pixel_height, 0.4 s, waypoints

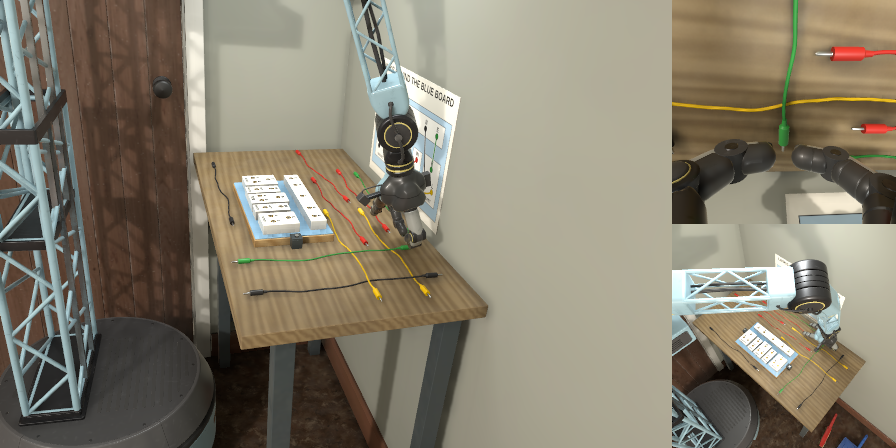R 207 583 1135, 22 96 15, -31 -7 95, 13, tips 0 -20 158, 30 122 159, 0 17 160, -30 125 157. Camera 616, 4 44 90, 100 -8 0

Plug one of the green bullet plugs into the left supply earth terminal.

R403241019500499500499t500500500i500503497m500500500r500500500
